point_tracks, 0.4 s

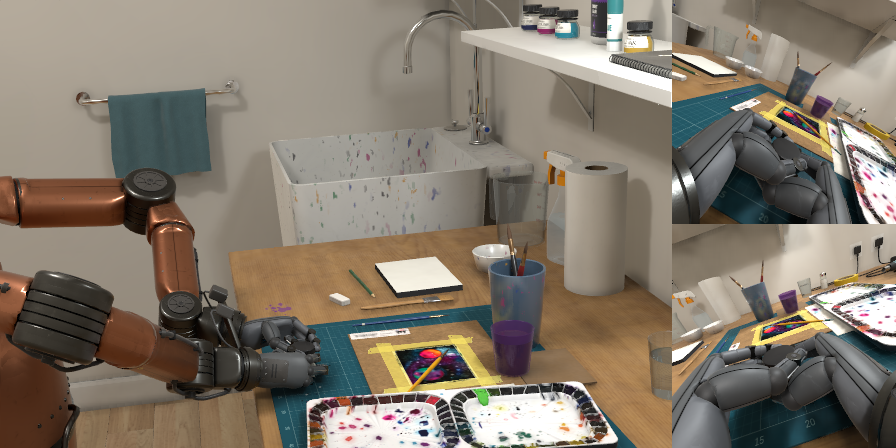R -40 218 1521, 38 11 92, 92 5 -38, 21, tips 14 14 103, 20 45 106, 5 50 105, -8 37 46. L -39 196 1500, 72 43 -54, -67 25 -70, 16, tips 14 -15 104, 14 -48 103, 6 -39 51, -8 -37 46. Camera 656, -6 -96 -28
0: (276.4, 363.6, 1.410)
1: (297.5, 360.2, 1.529)
2: (321.3, 362.9, 1.513)
3: (0.014, 0.014, 0.103)
4: (0.020, 0.045, 0.106)
5: (0.005, 0.050, 0.105)
6: (-0.008, 0.037, 0.046)
10: (257.5, 312.2, 1.565)
11: (301.9, 353.3, 1.487)
12: (317.8, 345.5, 1.512)
13: (0.014, -0.015, 0.104)
14: (0.014, -0.048, 0.103)
15: (0.006, -0.039, 0.051)
16: (-0.008, -0.037, 0.046)

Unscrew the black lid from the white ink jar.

0: (276.1, 364.1, 1.410)
1: (295.0, 360.3, 1.530)
2: (323.8, 363.7, 1.511)
3: (0.014, 0.009, 0.102)
4: (0.021, 0.051, 0.105)
5: (0.005, 0.056, 0.105)
6: (-0.008, 0.037, 0.047)
10: (255.8, 311.3, 1.569)
11: (298.4, 353.0, 1.489)
12: (317.5, 343.7, 1.519)
13: (0.014, -0.009, 0.103)
14: (0.014, -0.054, 0.104)
15: (0.006, -0.039, 0.052)
